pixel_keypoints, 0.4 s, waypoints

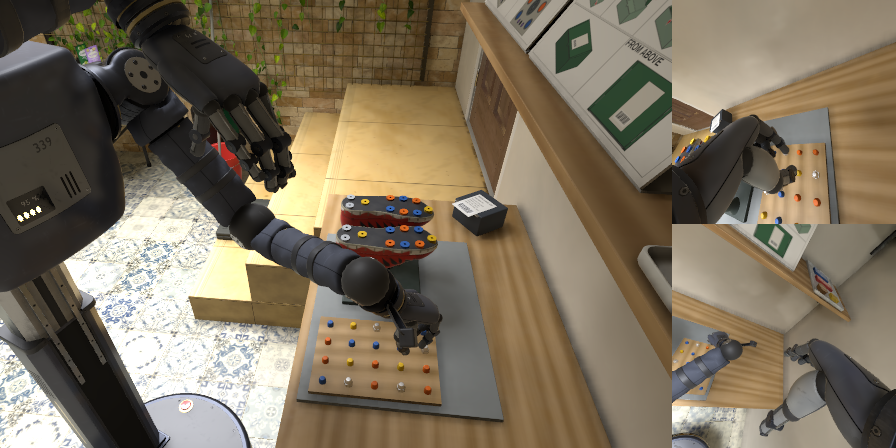R -106 -72 469, 0 79 61, 89 28 -35, 96, tips 15 -12 123, 21 106 124, 4 106 125, -13 107 122, -28 104 102. L 146 224 791, 0 79 61, -92 24 -31, 10, tips 16 -27 123, 17 -62 124, 6 -44 73, -10 -40 66, -22 -39 59. Base. Camera 843, 0 -79 -61

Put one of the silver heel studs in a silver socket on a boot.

R386229500 L578673590563734581578724582t499503501i498493502m500500500r500500501l500501500 B500500500
